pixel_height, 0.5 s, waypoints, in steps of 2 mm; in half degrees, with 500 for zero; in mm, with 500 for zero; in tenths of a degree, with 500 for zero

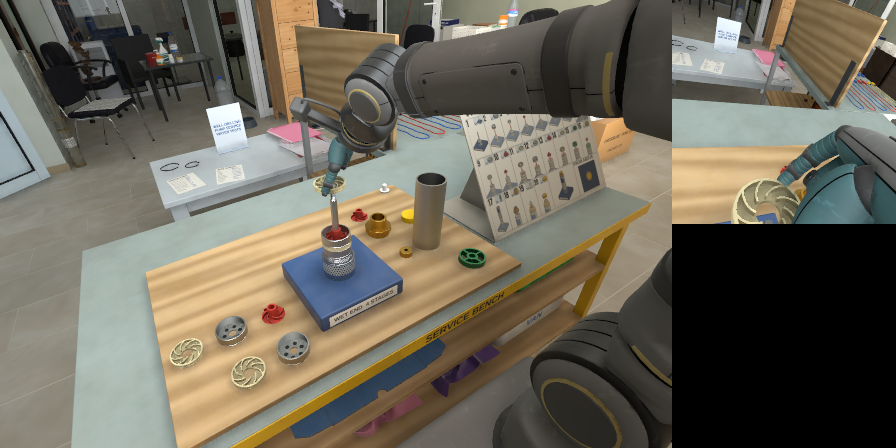R -27 255 509, -42 91 8, 19 0 98, 31, tips 13 8 105, 13 67 105, 5 37 53. Base. Camera 1273, -4 56 83, 100 7 0

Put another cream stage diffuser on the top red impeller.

R334194494500500500485t500509499i500491499m500500500 B500500500
